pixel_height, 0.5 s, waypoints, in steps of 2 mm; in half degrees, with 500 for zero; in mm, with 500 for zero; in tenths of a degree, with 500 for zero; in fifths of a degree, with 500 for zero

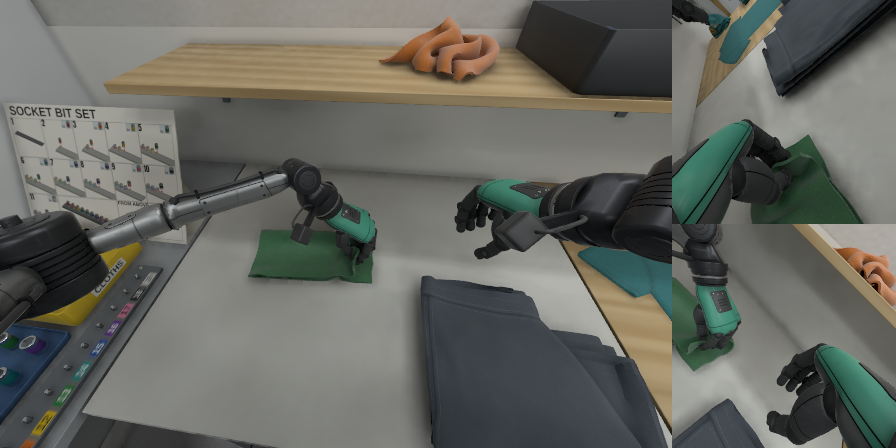R 203 311 275, -3 99 16, -21 -17 96, 32, tips 15 23 125, 21 70 125, 4 71 125, -13 71 122, -27 72 110. L 28 461 359, -6 100 7, -99 -6 8, 0, tips 15 -47 121, 23 -56 126, 3 -53 125, -12 -48 121, -27 -50 109. Base. Head 8 38. Camera 1295, -1 71 70, 100 2 0

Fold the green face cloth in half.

R472237492500500500499t500500499i500499500m500500499r500500500l500500500 L353258411499500503500t505471483i496523489m501510495r500500500l500499500 B500500500
